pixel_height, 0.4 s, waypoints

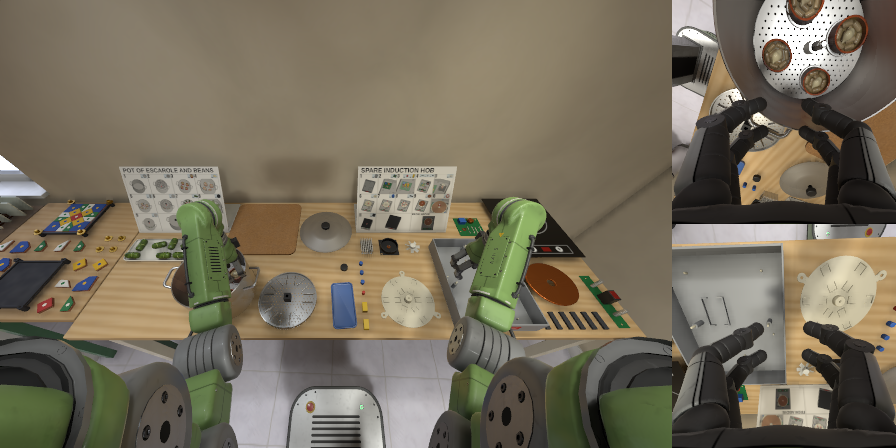R 412 626 343, 0 100 0, -100 0 0, 43, tips 18 -30 146, 18 30 146, -18 30 146, -18 -30 146. L -331 653 365, -1 100 0, -50 -1 87, 38, tips 19 27 147, 18 -27 147, -18 -26 146, -18 27 147. Base. Head 0 49. Camera 829, 0 76 65, 100 0 0

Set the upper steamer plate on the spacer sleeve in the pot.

R467270202500500500501t500500500i500501500m500501500r500500500 L265268174500420499499t500500500i500500500m500500500r500500500 B500500500 E499500
